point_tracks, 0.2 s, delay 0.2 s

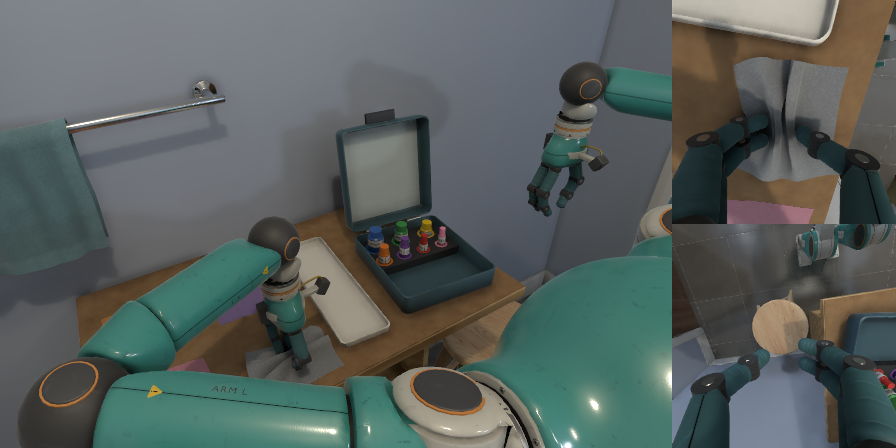R 432 -41 865, 5 85 53, -91 25 -32, 31, tips 0 -24 146, 12 23 147, -12 23 146. L -76 221 737, 5 84 54, 52 44 -73, 29, tips 0 21 142, 12 -25 144, -12 -25 144. Camera 593, -5 -84 -54
0: (566.0, 146.0, 0.801)
1: (561.3, 199.6, 0.873)
2: (542.2, 205.7, 0.856)
3: (0.000, -0.024, 0.146)
4: (0.012, 0.023, 0.147)
5: (-0.012, 0.023, 0.146)
10: (282.2, 301.1, 0.672)
11: (296.8, 363.2, 0.719)
12: (284.0, 344.1, 0.755)
13: (0.000, 0.021, 0.142)
14: (0.012, -0.025, 0.144)
15: (-0.012, -0.025, 0.144)

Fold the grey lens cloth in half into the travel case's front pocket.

0: (566.0, 146.0, 0.801)
1: (561.3, 199.6, 0.873)
2: (542.1, 205.7, 0.856)
3: (0.000, -0.025, 0.146)
4: (0.012, 0.023, 0.146)
5: (-0.012, 0.024, 0.146)
10: (282.2, 300.7, 0.671)
11: (297.0, 363.3, 0.718)
12: (283.7, 343.5, 0.755)
13: (0.000, 0.025, 0.145)
14: (0.012, -0.023, 0.145)
15: (-0.012, -0.023, 0.146)
